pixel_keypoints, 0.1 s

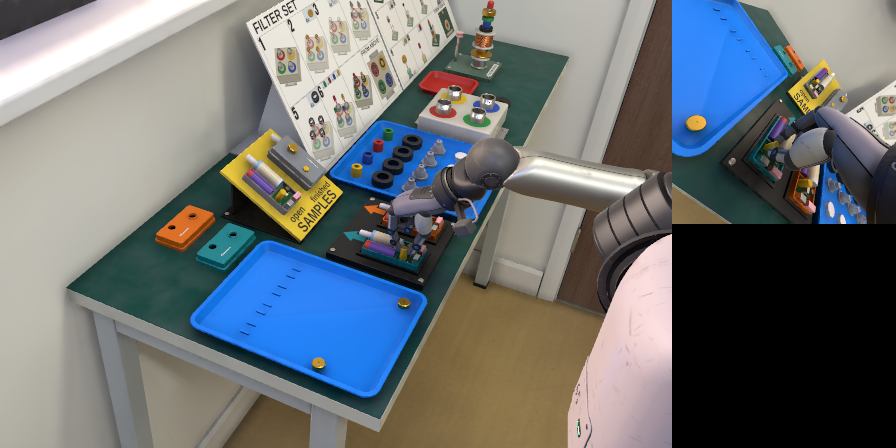R 104 34 1054, -6 78 62, -90 -31 30, 2, tips 13 28 104, 13 49 106, 6 37 56, -8 35 50. Base. Camera 697, 6 -80 -60

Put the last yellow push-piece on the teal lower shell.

R578435500575536499559527501t500497500i500503500m500500500r500500500 B500500500
